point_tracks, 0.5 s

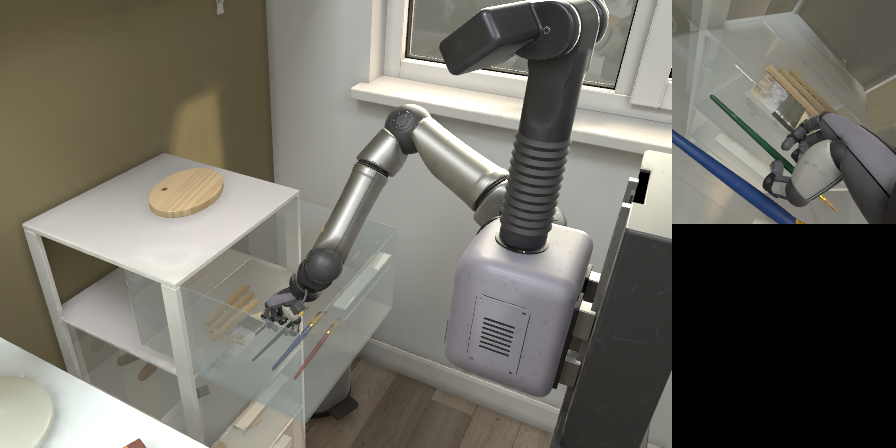R -110 223 1188, 0 93 37, -85 -19 50, 8, tips 14 25 90, 15 54 91, 5 36 62, -8 34 56. Camera 802, 1 -86 -51
0: (278.4, 279.9, 1.144)
1: (286.2, 334.7, 1.181)
2: (275.3, 330.8, 1.195)
3: (0.014, 0.025, 0.090)
4: (0.015, 0.054, 0.091)
5: (0.005, 0.036, 0.062)
6: (-0.008, 0.034, 0.056)

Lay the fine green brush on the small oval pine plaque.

0: (278.5, 280.2, 1.144)
1: (285.0, 334.4, 1.184)
2: (277.0, 331.6, 1.194)
3: (0.015, 0.031, 0.090)
4: (0.016, 0.046, 0.092)
5: (0.006, 0.036, 0.063)
